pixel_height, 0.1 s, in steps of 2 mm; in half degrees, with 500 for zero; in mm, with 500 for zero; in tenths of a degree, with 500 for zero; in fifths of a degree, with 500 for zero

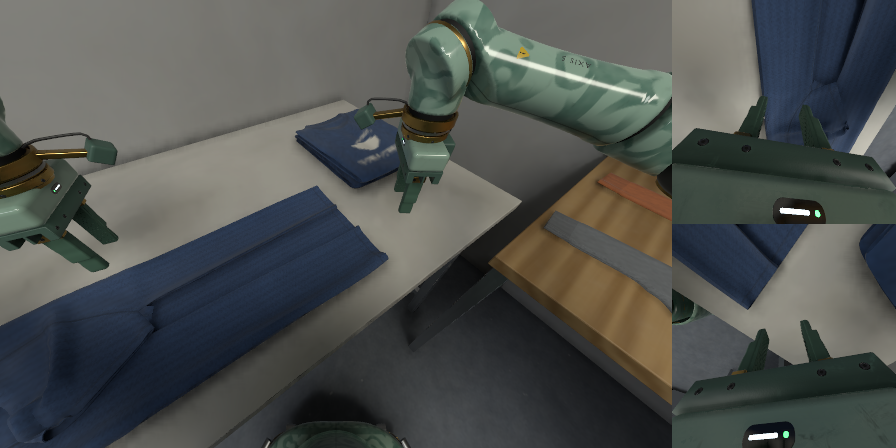R 122 279 301, -1 100 0, 3 0 100, 45. L -356 284 188, 2 100 -7, 38 -7 -92, 45. Base. Head 0 50. Camera 1193, 0 77 64, 100 0 0

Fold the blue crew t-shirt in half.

R402196457500508500500 L116239456501483500500 B500500500
